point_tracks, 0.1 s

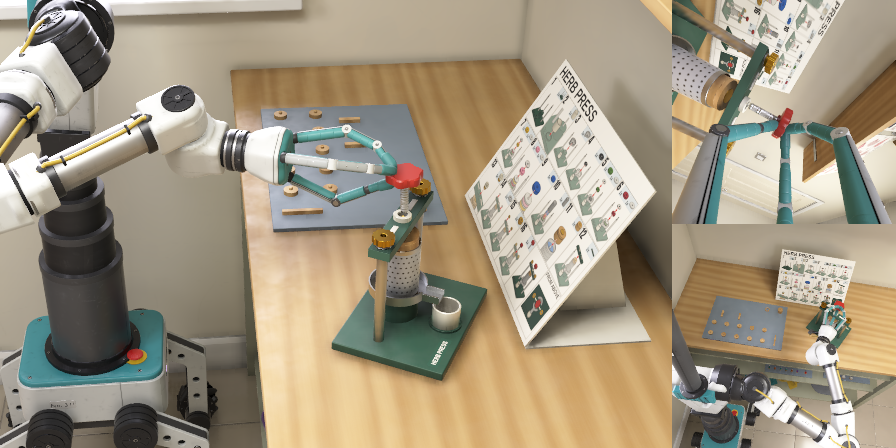R 74 -73 1509, 97 14 -17, 2 -82 -57, 7, tips 0 -16 199, 5 5 197, -4 5 198. Base. Camera 1025, 2 -83 -55
0: (304.6, 159.0, 1.530)
1: (388.0, 178.7, 1.516)
2: (388.9, 162.5, 1.501)
3: (0.000, -0.016, 0.199)
4: (0.005, 0.005, 0.197)
5: (-0.004, 0.005, 0.198)
base: (0.000, 0.000, 0.000)

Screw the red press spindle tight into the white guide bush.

0: (304.6, 163.2, 1.533)
1: (387.9, 181.0, 1.518)
2: (388.6, 168.6, 1.507)
3: (0.000, 0.000, 0.194)
4: (-0.005, -0.004, 0.192)
5: (0.007, -0.009, 0.192)
